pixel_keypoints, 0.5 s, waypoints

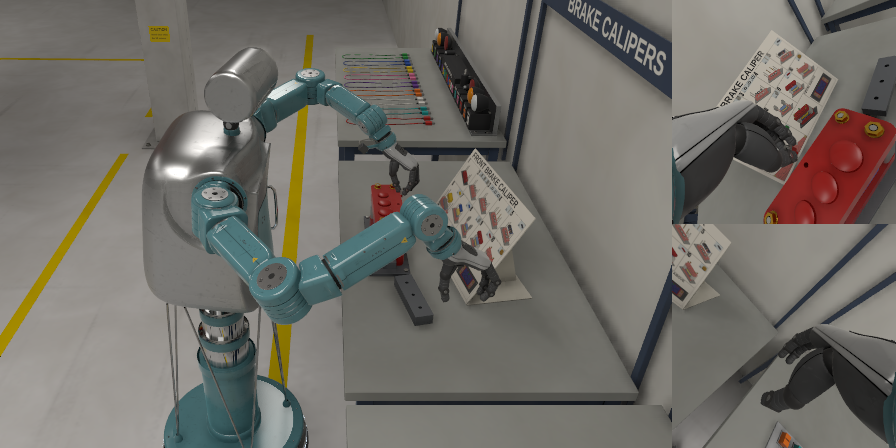R 252 137 1213, -1 85 53, 99 -8 14, 59, tips 15 10 125, 24 84 125, 6 84 125. L 194 -103 1809, -1 85 53, -95 -17 25, 4, tips 15 -37 124, 25 -57 126, 6 -56 124. Base. Camera 1074, 1 -85 -53

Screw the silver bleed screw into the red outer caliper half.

R634527500609605500644600499t500501500i500500500m500500500 L565396508560450507565451508t501491497i498506498m500503498 B500500500
